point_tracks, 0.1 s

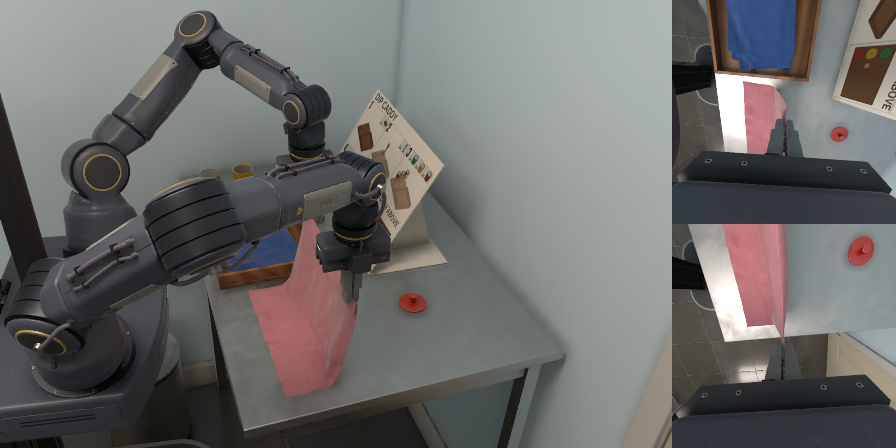R 24 117 1070, -3 83 56, 95 -15 27, 2. L -59 -27 1278, -3 83 56, 95 -15 27, 2. Base. Camera 900, 2 -83 -56
0: (352.7, 234.2, 1.003)
1: (343.2, 294.1, 1.067)
2: (355.7, 291.7, 1.073)
10: (305.7, 156.3, 1.211)
11: (310.8, 208.7, 1.281)
12: (300.4, 210.3, 1.275)
base: (0.000, 0.000, 0.000)

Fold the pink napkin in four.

0: (374.0, 248.7, 1.033)
1: (364.0, 306.1, 1.097)
2: (376.1, 303.7, 1.103)
10: (324.6, 169.8, 1.241)
11: (328.6, 220.3, 1.311)
12: (319.3, 221.8, 1.305)
